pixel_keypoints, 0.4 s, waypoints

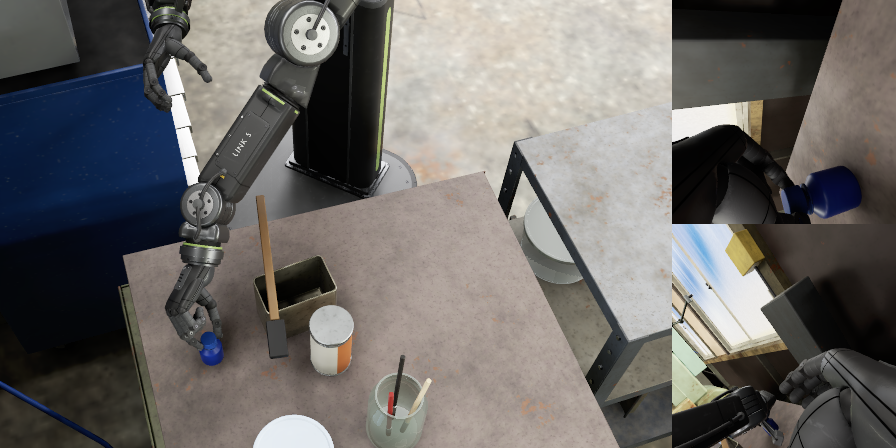R -235 -213 1361, 63 75 -21, -76 54 -37, 62, tips 13 2 104, 18 76 105, 3 77 105, -10 77 102, -24 78 90. L -198 174 1320, 44 87 22, 81 -49 34, 11, tips 13 -21 105, 13 -53 106, 5 -37 62, -9 -34 55, -18 -33 50. Camera 1349, 1 -56 -83

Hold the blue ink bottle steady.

R306216500370279499330314501t500500500i500502500m500500500r500499500l500500500 L332568500376664499364674502t501482495i502516494m500500496r500500496l501499497
